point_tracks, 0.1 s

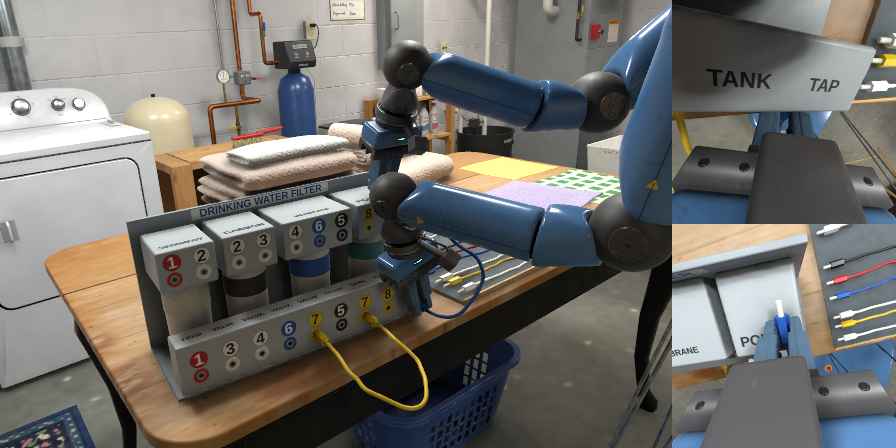R 80 -70 957, -13 79 60, 86 -21 47, 14. L 145 139 925, 25 81 53, 80 -48 35, 14. Base. Camera 485, -5 -94 -33
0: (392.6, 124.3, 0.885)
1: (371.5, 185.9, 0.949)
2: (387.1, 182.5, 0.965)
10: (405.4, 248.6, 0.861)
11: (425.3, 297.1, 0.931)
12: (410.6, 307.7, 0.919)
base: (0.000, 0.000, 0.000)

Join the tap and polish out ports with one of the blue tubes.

0: (392.2, 124.4, 0.886)
1: (374.4, 185.2, 0.953)
2: (383.6, 183.2, 0.962)
10: (402.8, 246.9, 0.867)
11: (418.9, 297.1, 0.935)
12: (410.2, 303.3, 0.928)
